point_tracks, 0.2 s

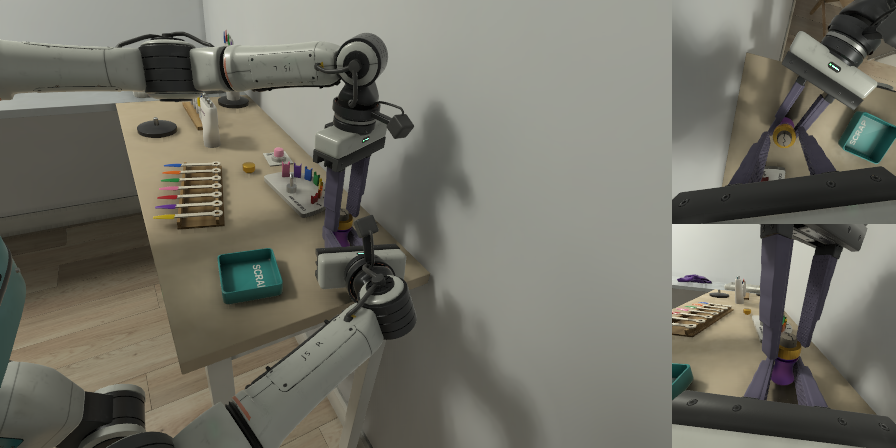R 4 16 693, -23 -33 92, 97 -4 23, 32. L 11 -15 659, -9 81 59, -62 41 -67, 51. Base. Camera 437, 10 -81 -58
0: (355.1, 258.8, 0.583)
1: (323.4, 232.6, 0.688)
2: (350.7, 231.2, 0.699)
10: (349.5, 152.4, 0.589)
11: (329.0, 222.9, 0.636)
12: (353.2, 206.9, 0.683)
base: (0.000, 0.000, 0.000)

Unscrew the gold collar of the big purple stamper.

0: (354.8, 258.7, 0.583)
1: (331.7, 232.1, 0.691)
2: (342.2, 231.5, 0.696)
10: (349.3, 152.3, 0.589)
11: (323.1, 218.0, 0.646)
12: (359.2, 211.4, 0.673)
